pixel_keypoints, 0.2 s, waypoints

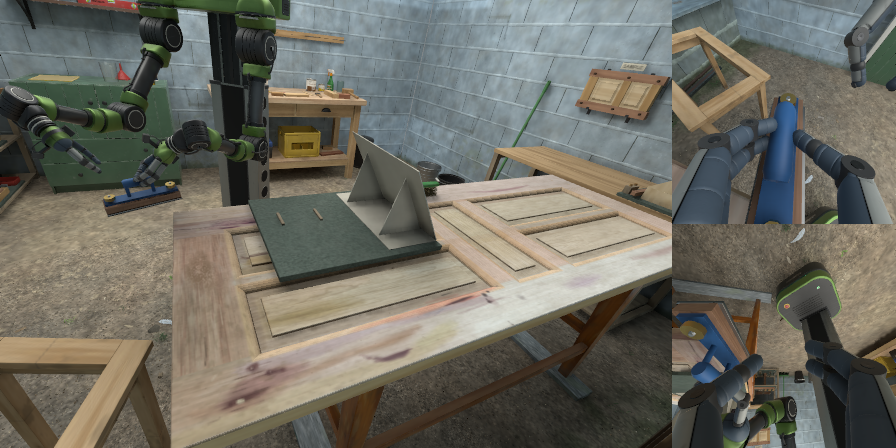R -791 -190 1012, 35 55 76, -65 -44 62, 46, tips 0 -32 145, 12 31 147, -12 31 147. L -632 -146 992, -65 75 -13, -65 -45 61, 18, tips 0 17 143, 12 -16 145, -12 -20 147. Base. Camera 1373, 10 -86 -51

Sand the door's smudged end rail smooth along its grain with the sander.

R222371500261417500258407500t500501500i500501500m500499499 L331391499302429495304433503t500477489i500517492m500525489 B513510408
